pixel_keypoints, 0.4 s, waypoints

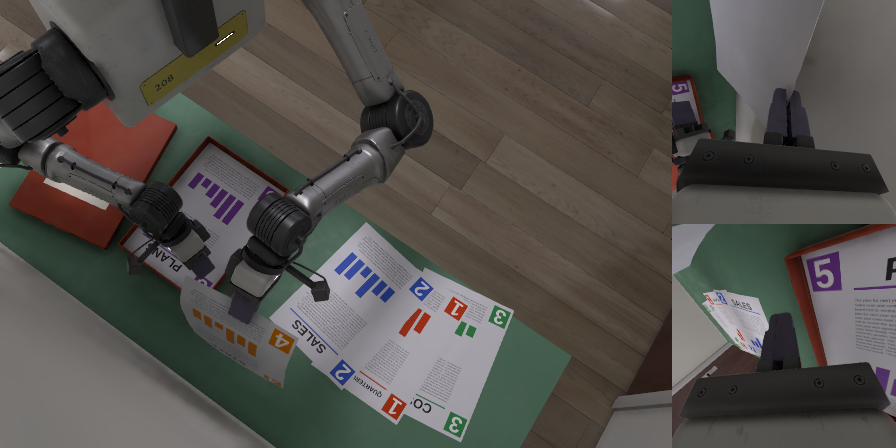R -263 88 1317, 37 68 63, -57 -37 73, 0. L -149 139 1063, -38 80 46, -30 37 -88, 2. Base. Camera 2161, 6 -31 -95

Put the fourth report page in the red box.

R335502501370567499365560502 L430540501404629503408623499 B407479538
